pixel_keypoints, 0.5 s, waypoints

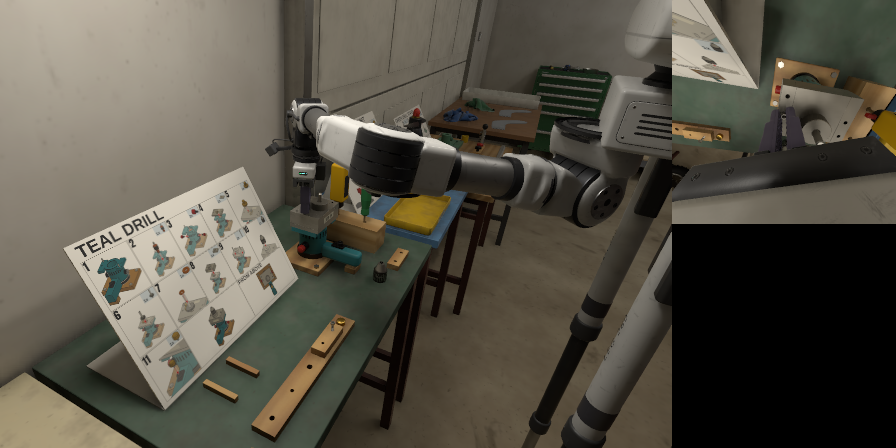R -74 -42 974, -6 88 47, 6 -46 88, 8. Base. Camera 593, 5 -88 -47

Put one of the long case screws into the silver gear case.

R470405504468481497469470508 B500500500
